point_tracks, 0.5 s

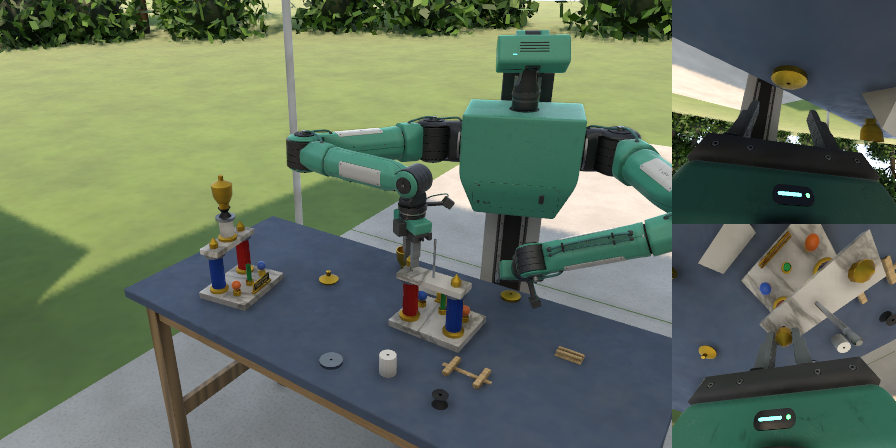R 188 89 1433, 3 91 41, 38 37 -85, 23. L 487 151 1580, 7 30 95, -100 0 7, 72. Base. Camera 869, -3 -91 -42
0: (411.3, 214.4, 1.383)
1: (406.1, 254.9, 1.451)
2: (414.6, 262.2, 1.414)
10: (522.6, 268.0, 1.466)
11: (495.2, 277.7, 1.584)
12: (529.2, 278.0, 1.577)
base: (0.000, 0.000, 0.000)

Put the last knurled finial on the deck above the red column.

0: (411.1, 217.0, 1.387)
1: (408.1, 259.1, 1.445)
2: (412.1, 262.5, 1.428)
10: (522.6, 268.0, 1.466)
11: (495.2, 277.8, 1.584)
12: (529.1, 278.1, 1.577)
